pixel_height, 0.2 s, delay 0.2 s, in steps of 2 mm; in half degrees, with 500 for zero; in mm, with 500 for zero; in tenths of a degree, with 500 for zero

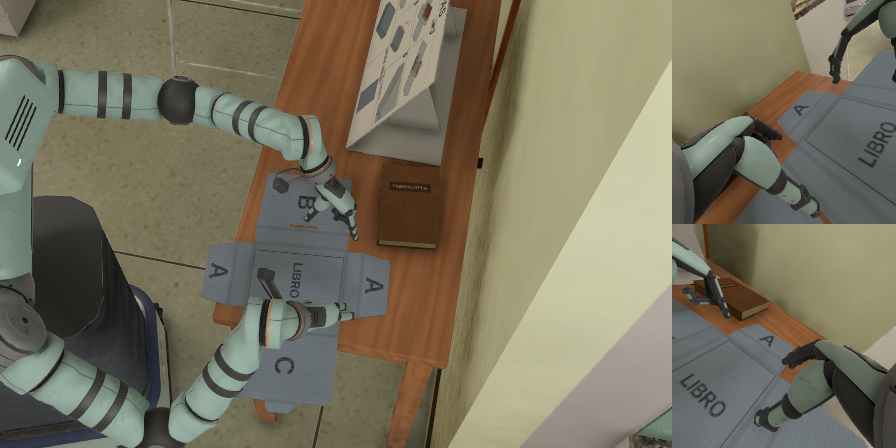R -23 1358 539, -9 91 40, 100 8 4, 71, tips 13 0 104, 17 81 105, 3 86 105. L 0 1361 709, -16 96 -23, -93 -7 37, 60, tips 13 11 103, 13 -88 104, 6 -36 62. Base. Camera 2205, 0 89 47, 100 -1 0

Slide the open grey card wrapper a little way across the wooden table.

R318309423500500500510t500487498i500510498m500506499 L331226422500500500500t500500500i500499500m500500500
